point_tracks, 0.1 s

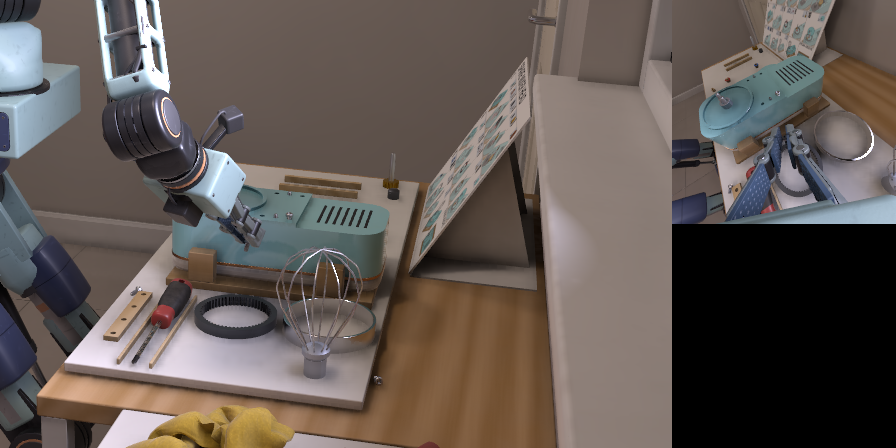R -116 9 1398, 32 41 85, 87 22 -44, 9. Base. Camera 1366, 6 -93 -35
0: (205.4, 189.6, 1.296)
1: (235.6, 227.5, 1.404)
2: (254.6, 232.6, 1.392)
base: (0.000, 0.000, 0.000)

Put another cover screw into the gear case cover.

0: (199.3, 188.2, 1.319)
1: (243.3, 211.4, 1.428)
2: (255.5, 214.9, 1.418)
